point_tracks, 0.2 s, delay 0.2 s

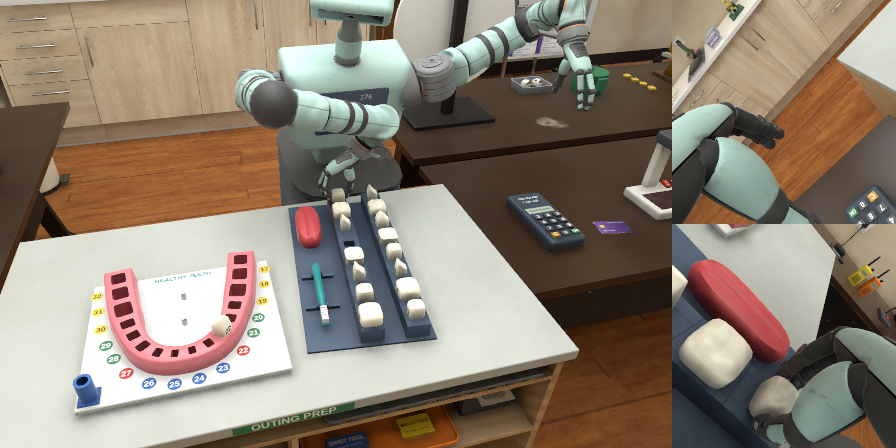R 5 -70 1267, 0 81 58, -99 8 -12, 26, tips 12 20 104, 17 58 105, 3 59 105. L 512 -278 1151, 0 81 58, -26 -56 78, 81, tips 13 10 103, 18 -89 104, 3 -90 105. Base. Camera 733, 0 -81 -58
0: (337.1, 149.5, 1.197)
1: (346.2, 193.2, 1.269)
2: (327.5, 194.6, 1.264)
3: (0.012, 0.020, 0.104)
4: (0.017, 0.058, 0.105)
5: (0.003, 0.059, 0.105)
10: (582.8, 41.4, 1.081)
11: (554.1, 88.5, 1.191)
12: (581.8, 105.6, 1.112)
13: (0.013, 0.010, 0.103)
14: (0.018, -0.089, 0.104)
15: (0.003, -0.090, 0.105)
base: (0.000, 0.000, 0.000)

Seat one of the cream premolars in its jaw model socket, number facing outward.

0: (335.2, 125.4, 1.157)
1: (341.6, 172.2, 1.228)
2: (328.5, 173.2, 1.224)
3: (0.014, 0.041, 0.098)
4: (0.017, 0.045, 0.101)
5: (0.004, 0.051, 0.103)
10: (582.5, 41.2, 1.082)
11: (554.0, 88.3, 1.191)
12: (581.7, 105.4, 1.112)
